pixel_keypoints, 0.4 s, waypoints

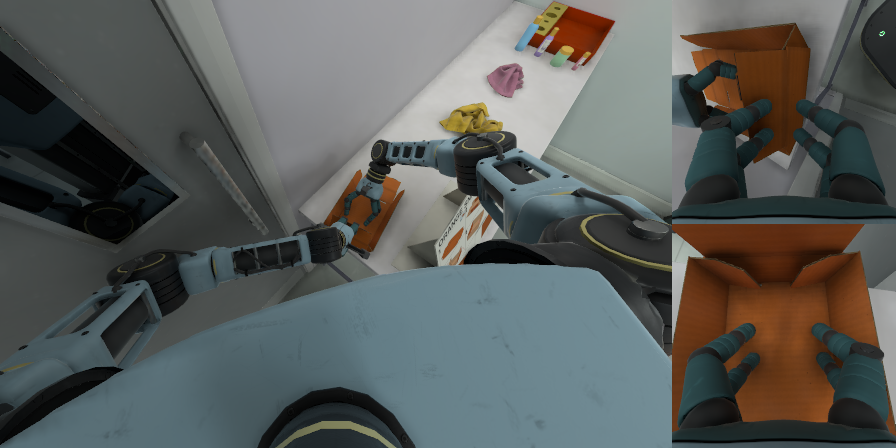R 77 -30 770, -32 82 47, -86 -46 21, 58, tips 19 -37 131, 19 37 131, -19 46 131, -19 -37 131. L 29 36 677, 24 -3 97, -43 89 14, 24, tips 19 20 131, 19 -20 131, -19 -20 131, -19 19 131. Base. Head -17 66. Camera 717, 0 -41 -91

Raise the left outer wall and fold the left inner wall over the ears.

R535442513532497510510480513t500500500i500500500m500507500r500488501 L489553466500542470505527466t500494500i500506500m500506500r500494500 B500500500 E501499
